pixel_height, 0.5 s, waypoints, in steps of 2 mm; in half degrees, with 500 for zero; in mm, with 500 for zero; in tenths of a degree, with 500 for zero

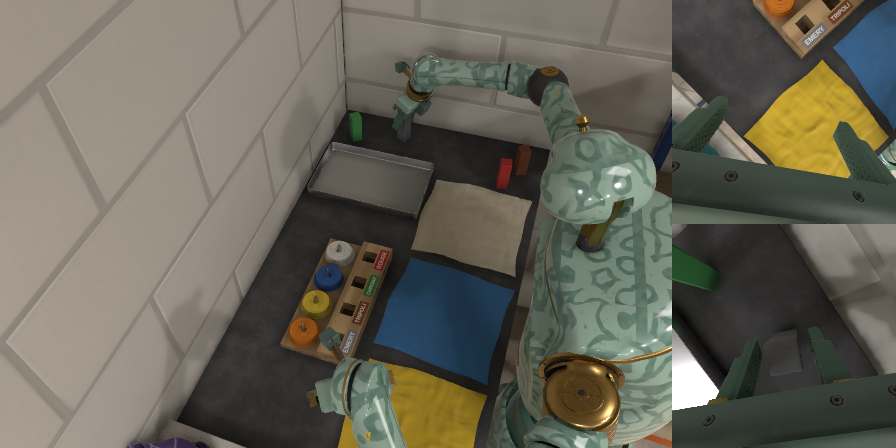R 130 1123 1313, -25 94 23, 68 1 73, 49. L -31 978 452, -11 90 42, 97 1 25, 110. Base. Camera 1987, -4 77 64, 100 5 0

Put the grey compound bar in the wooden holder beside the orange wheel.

R403120431500500500496 L347388504 B500500500
